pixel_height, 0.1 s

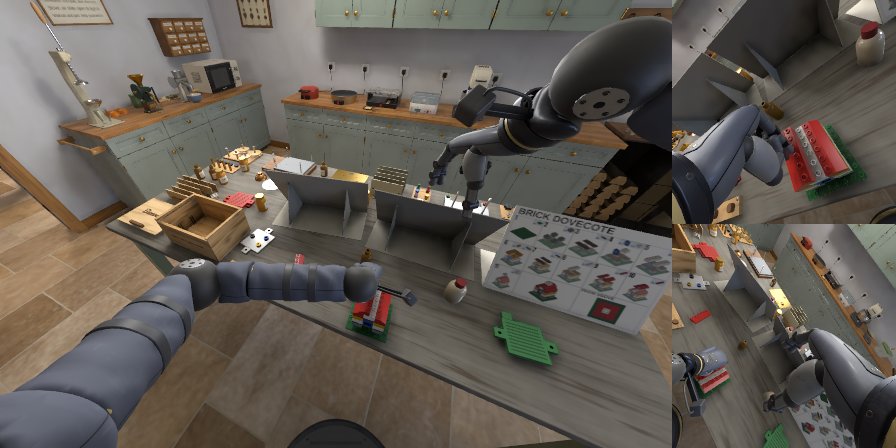R 204 232 328, 0 100 -1, -14 1 99, 89, tips 15 -5 124, 24 99 125, 6 99 125, -10 40 66, -22 39 60. L 100 584 342, 2 100 2, -34 2 -94, 0, tips 21 -43 80, 19 -40 121, 6 -44 74, -10 -40 66, -22 -39 60. Base. Head 0 43. Camera 714, 0 68 73, 100 0 0

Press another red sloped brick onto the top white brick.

R450193481500500500501t500500500i500500500m500500500r500500500l500500500 L368295105498500502500t500499500i498489503m500501500r500500501l500500500 B500500500 E501500
